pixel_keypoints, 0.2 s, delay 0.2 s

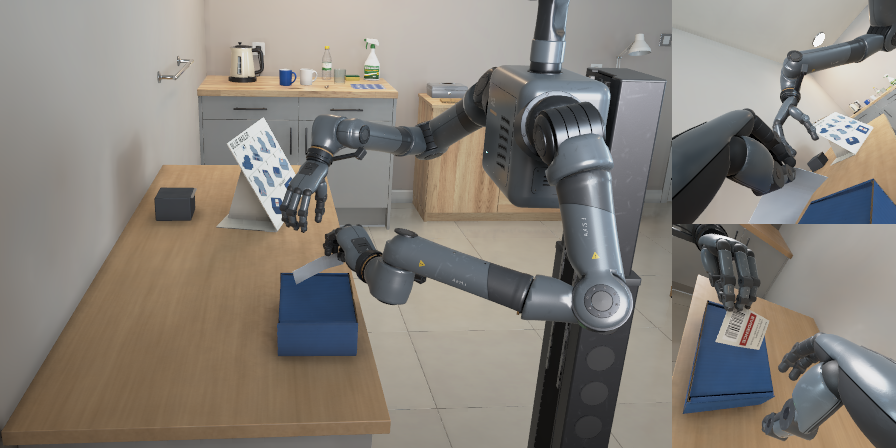R -61 -7 1572, -4 95 32, -53 26 -81, 57, tips 17 10 124, 27 84 124, 6 84 124, -16 83 121. L 12 60 1434, -41 29 87, 25 95 -20, 0, tips 17 -40 123, 24 -53 125, 6 -54 124, -13 -52 121. Base. Camera 1519, 3 -94 -34

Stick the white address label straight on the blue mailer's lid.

R466436492470507484460515498t500516499i498482500m500483500r501482500 L532538513506557514504543513t501495499i499504498m500502499r500500500 B500500500
